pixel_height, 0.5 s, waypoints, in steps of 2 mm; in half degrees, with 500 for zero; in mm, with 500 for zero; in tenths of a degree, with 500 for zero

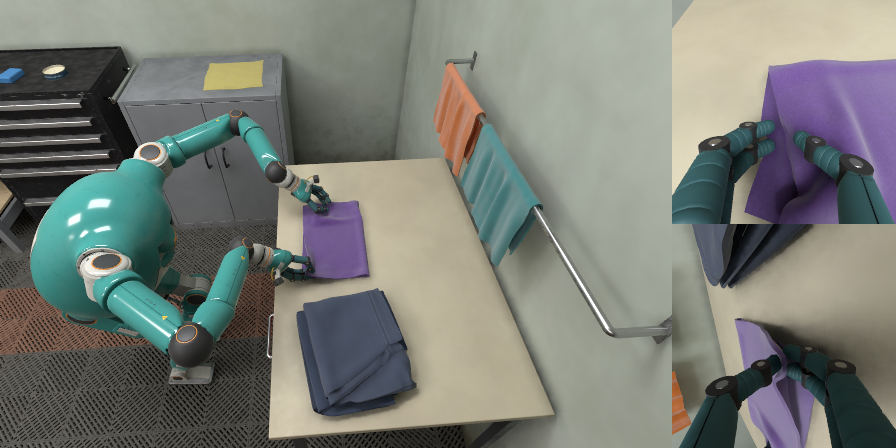R -88 970 684, 75 65 13, -64 76 -10, 0, tips 0 -10 145, 12 7 146, -12 8 147. L -42 980 987, 68 73 8, 2 9 -100, 19, tips 0 19 145, 12 -18 147, -12 -17 146. Base. Camera 1802, 0 74 67, 100 0 0

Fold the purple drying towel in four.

R309270418499500500535t500483501i500518500m500518501 L324203410496496500541t500522499i500485500m500477500 B500500500
